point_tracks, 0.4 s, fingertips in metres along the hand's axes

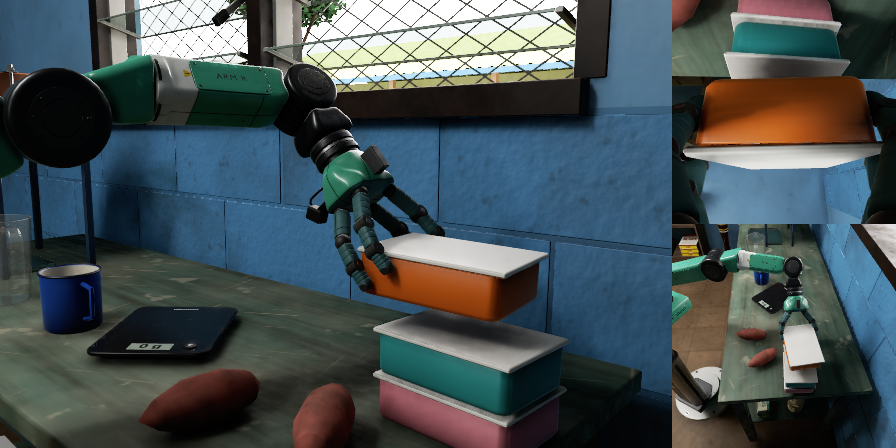R 81 44 740, 50 82 -28, 63 -12 77, 114, tips 19 -64 148, 18 66 148, -18 68 147, -18 -65 148. Camera 335, 0 -99 -15
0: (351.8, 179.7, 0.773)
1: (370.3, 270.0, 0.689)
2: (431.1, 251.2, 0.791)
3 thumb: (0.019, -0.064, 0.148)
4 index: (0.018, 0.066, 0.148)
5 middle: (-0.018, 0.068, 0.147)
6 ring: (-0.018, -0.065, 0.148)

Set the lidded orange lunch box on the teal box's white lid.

0: (369.2, 207.7, 0.755)
1: (394.6, 302.2, 0.675)
2: (447.4, 281.1, 0.767)
3 thumb: (0.018, -0.033, 0.150)
4 index: (0.018, 0.026, 0.151)
5 middle: (-0.018, 0.026, 0.151)
6 ring: (-0.018, -0.020, 0.150)
